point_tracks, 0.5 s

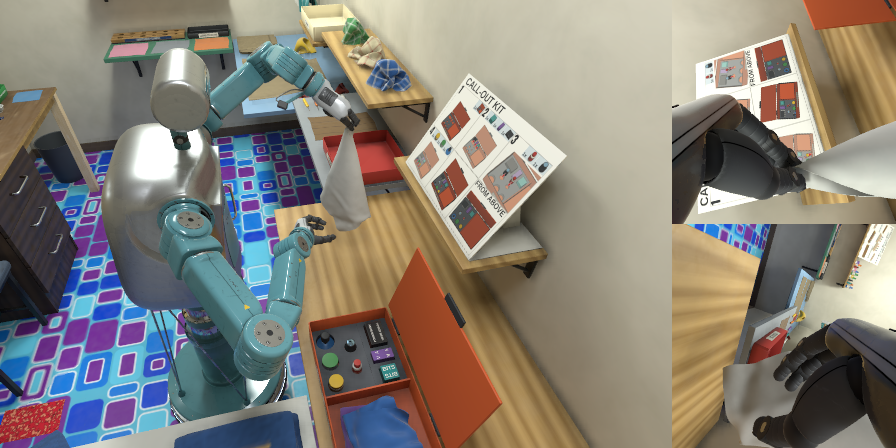R -28 21 1196, 73 2 69, -57 -54 61, 39, tips 15 20 124, 21 74 125, 4 74 125. L 41 -267 1131, 47 28 83, -68 -49 55, 0, tips 15 -40 126, 22 -50 126, 6 -46 124. Base. Camera 1012, 0 -75 -66
0: (291.6, 230.3, 1.114)
1: (331.0, 236.4, 1.178)
2: (319.4, 224.8, 1.214)
3: (0.015, 0.020, 0.124)
4: (0.021, 0.074, 0.125)
5: (0.004, 0.074, 0.125)
10: (328.6, 100.4, 1.030)
11: (347.6, 122.5, 1.136)
12: (352.7, 125.2, 1.125)
13: (0.015, -0.040, 0.126)
14: (0.022, -0.050, 0.126)
15: (0.006, -0.046, 0.124)
base: (0.000, 0.000, 0.000)

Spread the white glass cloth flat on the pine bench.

10: (328.6, 100.4, 1.030)
11: (347.6, 122.5, 1.136)
12: (352.8, 125.2, 1.125)
13: (0.019, -0.073, 0.110)
14: (0.019, -0.029, 0.116)
15: (0.005, -0.038, 0.120)
